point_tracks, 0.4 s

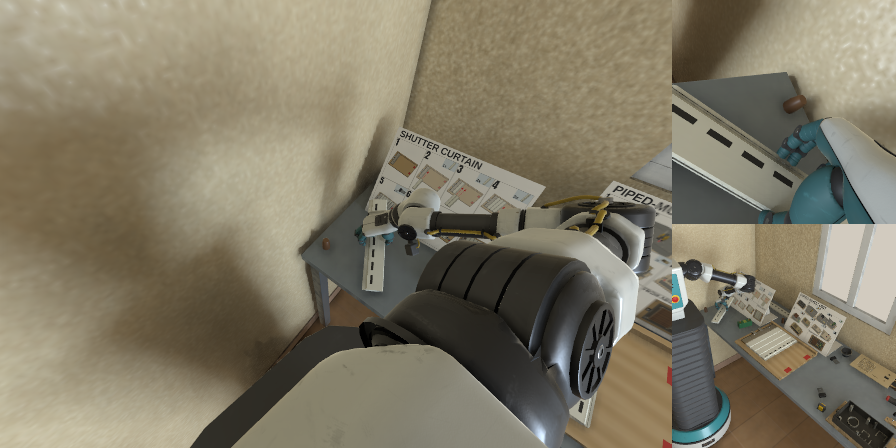R 119 53 825, 10 45 89, -99 -7 15, 54, tips 15 12 124, 23 80 125, 6 80 125, -10 42 56, -22 42 51. Base. Head -42 54. Camera 1542, 0 -58 -81
0: (375.3, 222.6, 0.718)
1: (386.3, 241.3, 0.819)
2: (362.0, 239.5, 0.830)
3: (0.015, 0.012, 0.124)
4: (0.023, 0.080, 0.125)
5: (0.006, 0.080, 0.125)
6: (-0.010, 0.042, 0.056)
7: (-0.022, 0.042, 0.051)
base: (0.000, 0.000, 0.000)
head: (-0.732, 0.944)

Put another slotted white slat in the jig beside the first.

0: (375.9, 221.6, 0.707)
1: (383.4, 243.9, 0.805)
2: (365.9, 235.3, 0.823)
3: (0.016, 0.028, 0.122)
4: (0.023, 0.072, 0.124)
5: (0.006, 0.072, 0.123)
6: (-0.011, 0.042, 0.057)
7: (-0.021, 0.041, 0.052)
